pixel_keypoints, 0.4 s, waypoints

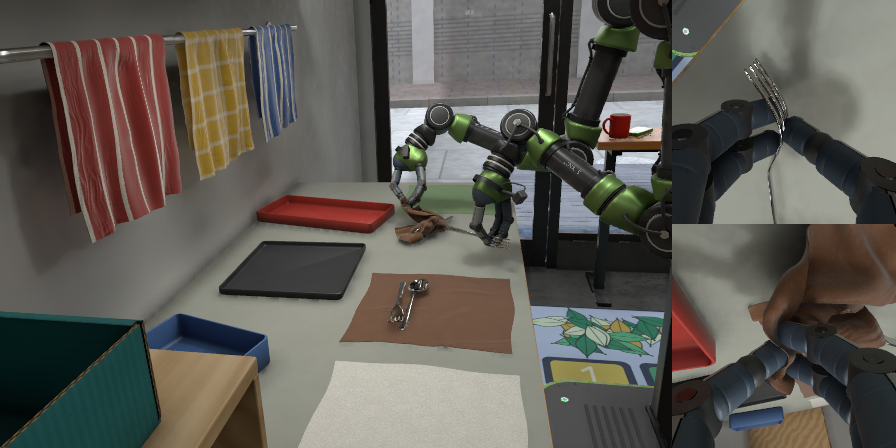R 183 -61 1493, -10 95 -30, 92 -3 -40, 0, tips 0 -6 145, 12 5 148, -12 7 147. L 333 31 1263, 6 92 38, -87 23 -43, 0, tips 0 6 144, 12 -9 147, -12 -8 147. Base. Camera 515, -6 -94 -33

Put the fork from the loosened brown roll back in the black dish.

R573399500566463500574463500t500521488i500481491m500481491 L645430483638512482647508484t500477486i500521490m500521489 B500500500
